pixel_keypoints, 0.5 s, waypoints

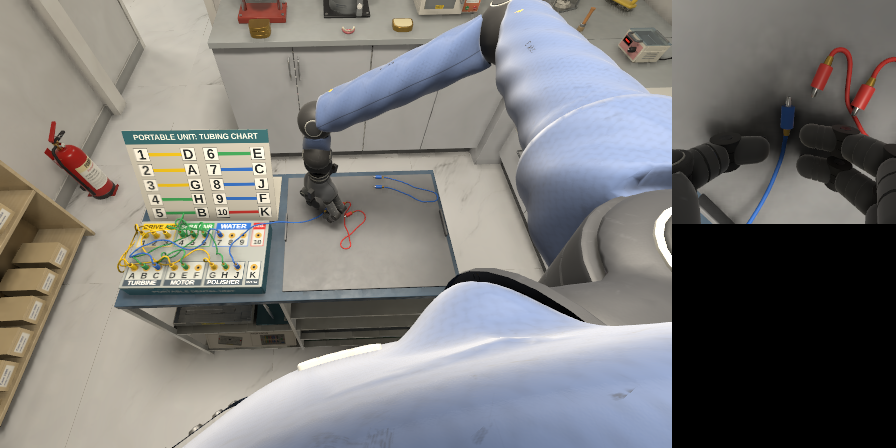R -44 -43 1055, 2 52 85, 80 51 -33, 24, tips 0 -24 158, 15 23 160, -15 23 160. Base. Head -25 58. Camera 905, 0 -52 -85

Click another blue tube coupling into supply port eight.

R485450515483478512491486516t500500500i500501500m500500500 E501500
